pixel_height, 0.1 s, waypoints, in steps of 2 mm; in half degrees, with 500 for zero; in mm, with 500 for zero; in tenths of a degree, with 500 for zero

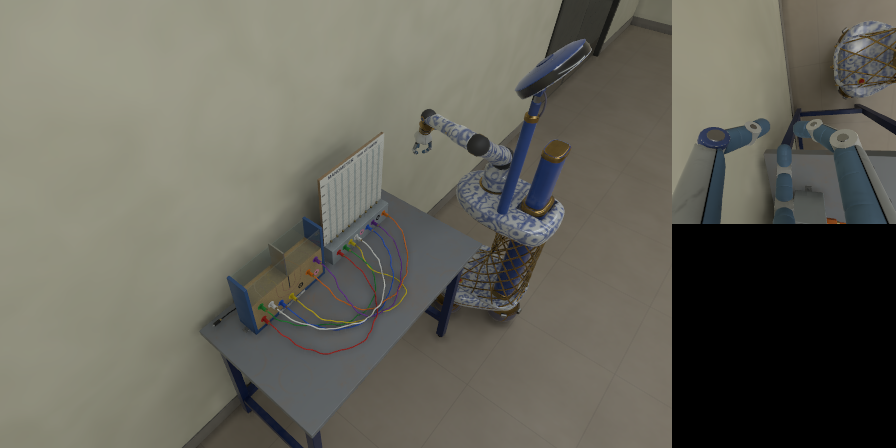R 392 1555 1998, -5 97 25, 17 25 -95, 29, tips 0 -27 147, 18 10 146, -18 10 147. Base. Camera 1768, -2 72 69, 100 3 0

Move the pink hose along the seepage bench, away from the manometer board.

R418149106500500500515t500470501i499499500m500500500 B501500500
